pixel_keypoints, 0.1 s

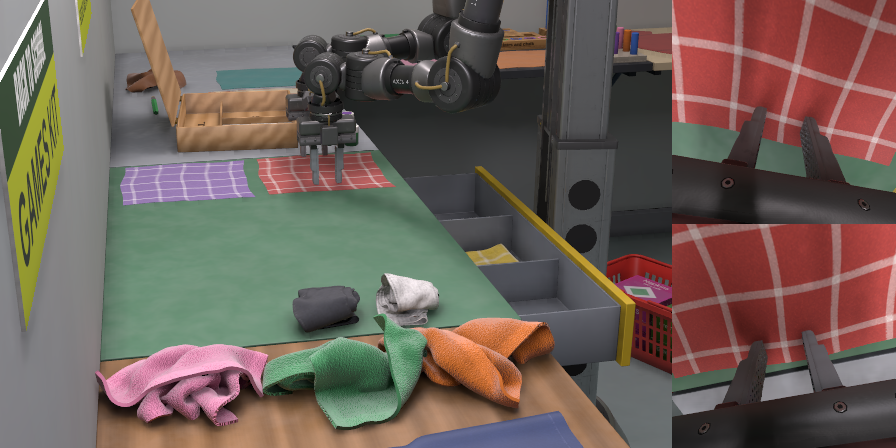R -48 -161 2243, 2 94 34, -99 8 -15, 36. L -18 -93 2060, 1 94 34, 98 -7 16, 35. Base. Camera 1437, -1 -94 -34

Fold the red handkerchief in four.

R476311501490391501464393501 L489345501504431501477434501 B500500500
